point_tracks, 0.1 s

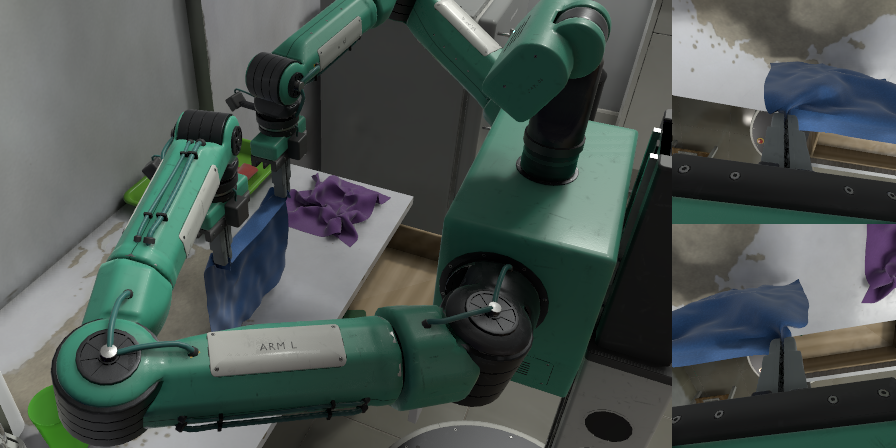R -94 -62 1174, 0 78 62, 41 -57 71, 2. L -174 47 1034, -1 78 62, 41 -56 72, 2. Base. Camera 1692, 1 -78 -62
0: (277.5, 127.3, 1.100)
1: (278.2, 190.6, 1.166)
2: (284.2, 183.9, 1.182)
10: (213.7, 190.1, 0.960)
11: (225.5, 249.4, 1.042)
12: (217.9, 258.0, 1.026)
base: (0.000, 0.000, 0.000)

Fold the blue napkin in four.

0: (280.9, 132.1, 1.103)
1: (281.4, 195.2, 1.169)
2: (287.6, 188.1, 1.186)
10: (217.3, 195.1, 0.963)
11: (229.1, 253.7, 1.046)
12: (221.1, 262.8, 1.029)
